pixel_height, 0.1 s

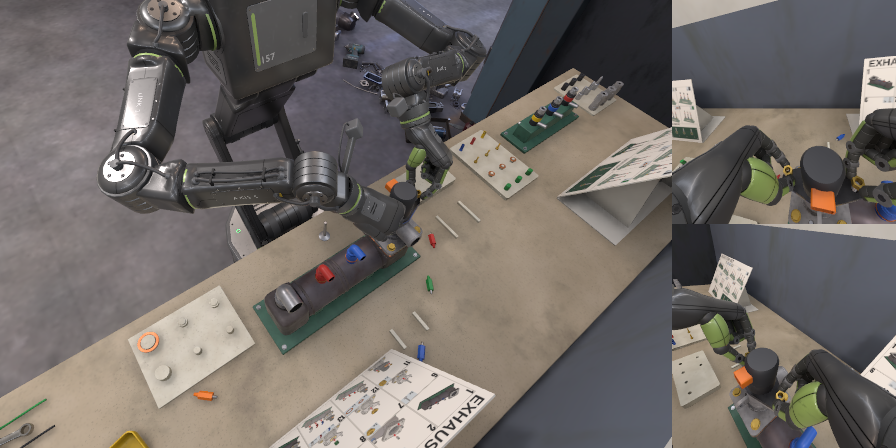R 130 598 395, 17 90 41, 91 1 -40, 2, tips 15 34 124, 16 58 125, 7 44 65, -10 42 57, -22 41 52. L 209 599 457, -17 90 -40, -91 1 41, 2, tips 15 -35 124, 16 -59 124, 7 -45 65, -10 -41 58, -22 -41 52. Base. Camera 821, 5 85 53, 100 -6 0

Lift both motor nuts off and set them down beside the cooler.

R383211232500500500498t501505498i501495499m500500500r500500500l501499500 L418188231500500500498t501496499i501504499m500500500r500500500l500500500 B500500500
